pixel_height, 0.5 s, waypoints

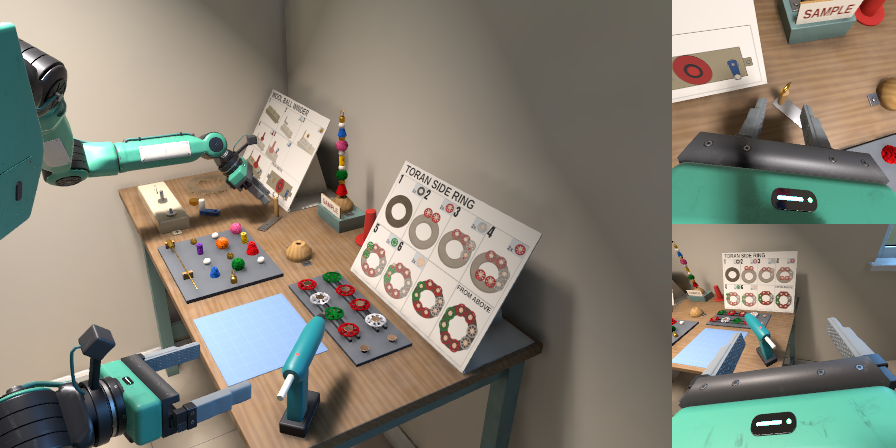R -151 477 528, 74 19 64, 67 -12 -73, 110. L -205 668 1466, 65 76 8, 11 0 -99, 46. Base. Camera 742, 0 46 89, 100 0 0

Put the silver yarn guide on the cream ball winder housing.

R213370265500500500500 L277208029500500500500 B500500500
